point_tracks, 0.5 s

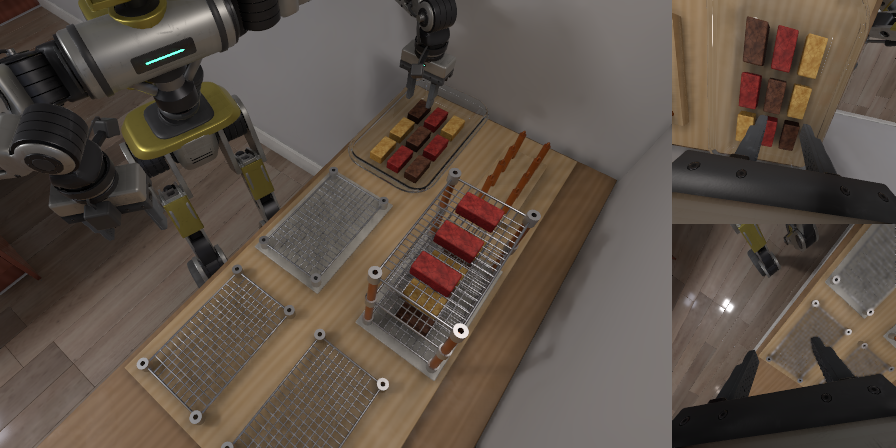R -312 3 632, 0 46 89, 97 -20 11, 70. L 202 -304 981, 1 53 85, -79 -52 34, 44. Base. Camera 828, -1 -53 -85
0: (93.1, 182.8, 0.525)
1: (103.8, 231.1, 0.627)
2: (163.3, 219.4, 0.637)
10: (428.2, 52.1, 0.879)
11: (407.9, 90.9, 0.991)
12: (430.8, 101.9, 0.970)
base: (0.000, 0.000, 0.000)

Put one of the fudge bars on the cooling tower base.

0: (73.4, 219.1, 0.529)
1: (102.7, 247.1, 0.642)
2: (140.3, 251.8, 0.637)
10: (429.4, 56.0, 0.971)
11: (410.7, 90.9, 1.084)
12: (431.5, 101.2, 1.063)
